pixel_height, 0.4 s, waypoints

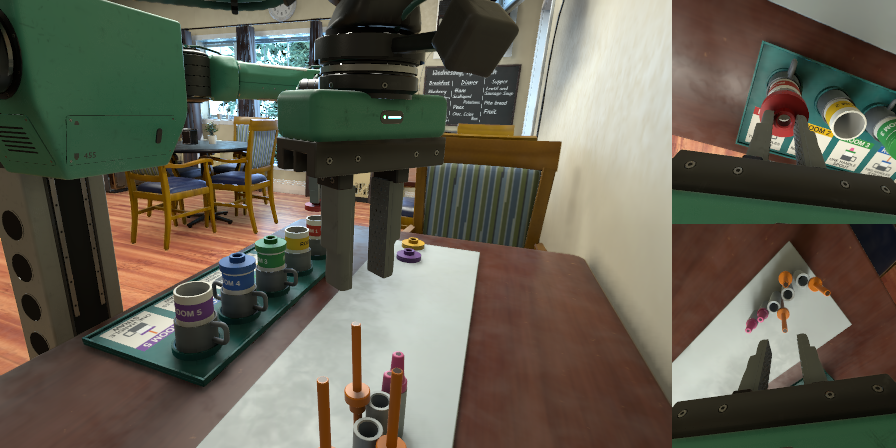R 21 109 262, 0 100 1, -81 1 -59, 29. L -39 180 824, 0 100 0, -23 0 -97, 23. Base. Camera 326, 1 28 96, 100 -2 0

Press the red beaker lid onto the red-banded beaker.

R359263217 L316206120500500500490 B500500500
